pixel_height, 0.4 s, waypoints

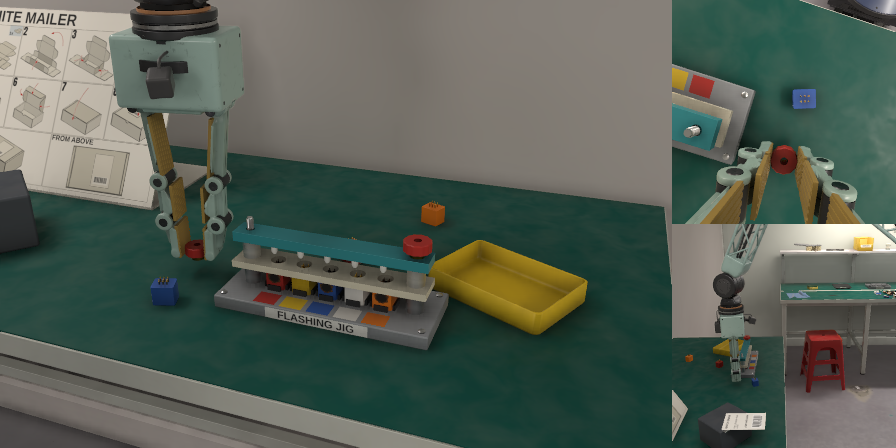R -171 364 757, 0 100 -1, -98 0 20, 28. Camera 416, 0 42 91, 100 1 0

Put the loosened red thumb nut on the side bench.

R196252028501520500497
